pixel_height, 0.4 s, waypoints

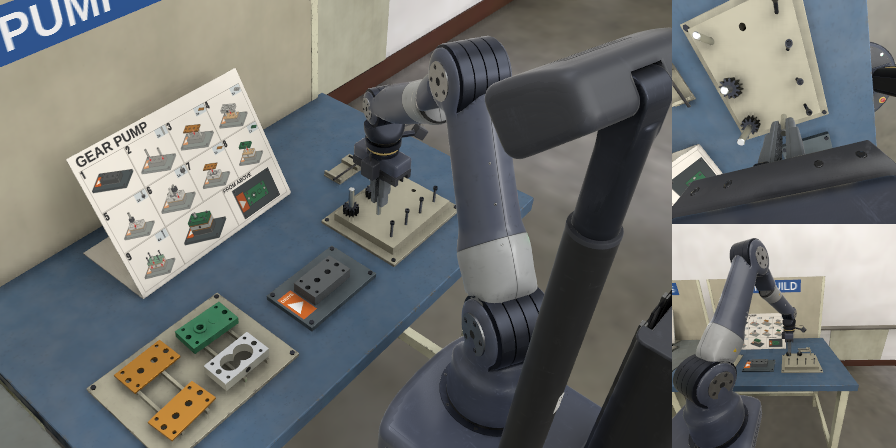R 103 975 1148, 1 100 0, 72 0 -70, 8. Base. Camera 1081, 1 67 74, 100 -2 0

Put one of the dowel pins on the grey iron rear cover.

R346227105500500500492 B500500500
